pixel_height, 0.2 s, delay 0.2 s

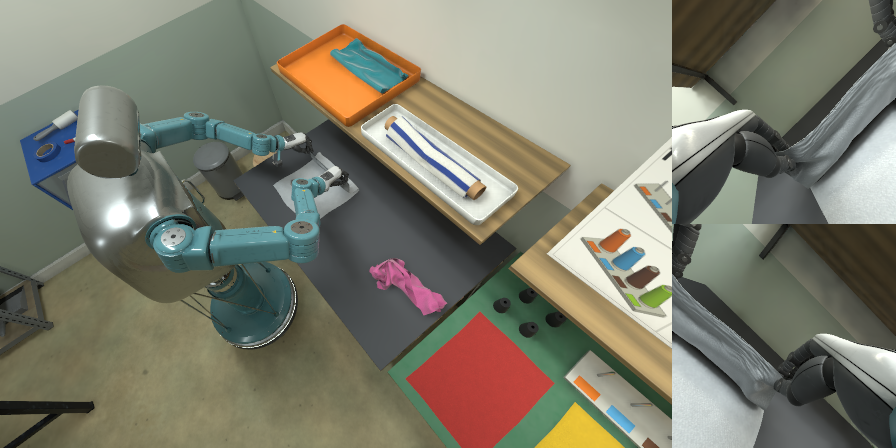R -112 986 757, 30 92 27, 68 -40 61, 0, tips 15 47 121, 22 53 124, 4 52 123. L -248 991 945, 34 92 21, -78 40 -48, 0, tips 14 -43 124, 22 -54 126, 4 -48 125. Base. Camera 1073, -11 86 50, 99 13 0

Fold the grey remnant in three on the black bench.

R337188059501500499500t504524486i497480490m501493496 L306156057500500498500t506464480i497526487m501512493 B500500500
